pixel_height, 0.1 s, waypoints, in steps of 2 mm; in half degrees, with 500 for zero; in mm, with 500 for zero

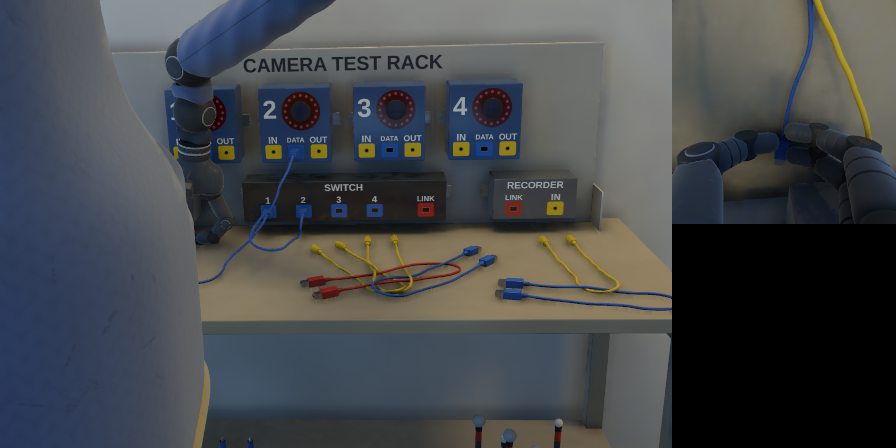R -291 488 1454, -11 99 13, -99 -12 5, 6, tips 0 -17 159, 15 10 159, -15 13 160. Camera 1294, -1 30 95, 100 3 0

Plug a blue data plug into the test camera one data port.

R190229416500500501494t500520487i500487492m500483491
